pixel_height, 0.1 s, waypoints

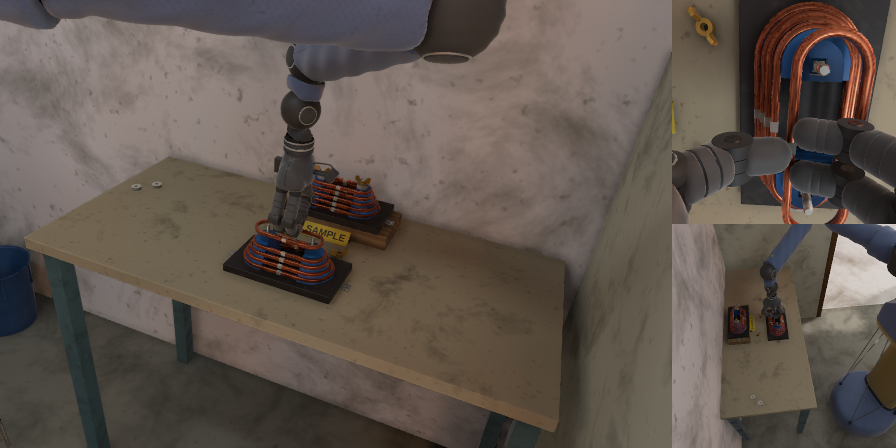R -38 602 990, 0 100 1, -38 1 -93, 0, tips 0 -7 158, 15 15 160, -15 15 160. Base. Camera 702, 4 51 86, 100 -9 0

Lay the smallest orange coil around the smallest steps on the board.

R293227098500498500501t500515489i500486493m500487493 B500500500
